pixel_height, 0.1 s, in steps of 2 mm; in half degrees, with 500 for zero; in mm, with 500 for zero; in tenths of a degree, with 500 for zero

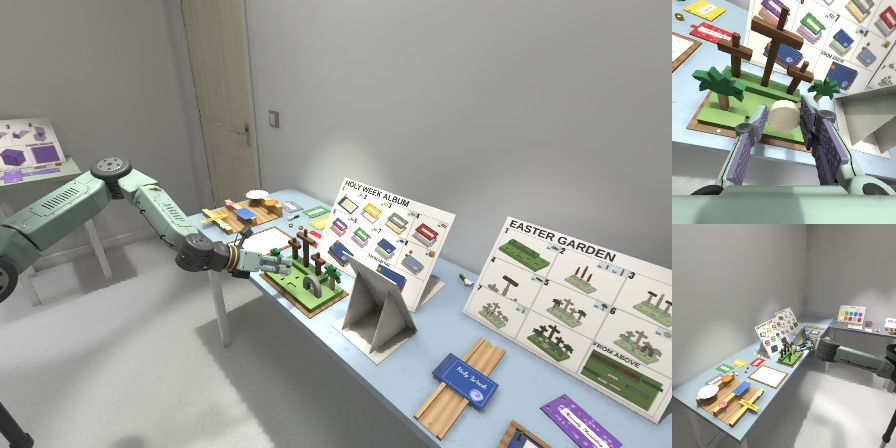R -147 528 752, 70 49 52, 70 -33 -63, 42. Base. Camera 1439, 1 46 89, 100 -2 0

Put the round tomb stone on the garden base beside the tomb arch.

R279265454521502499491
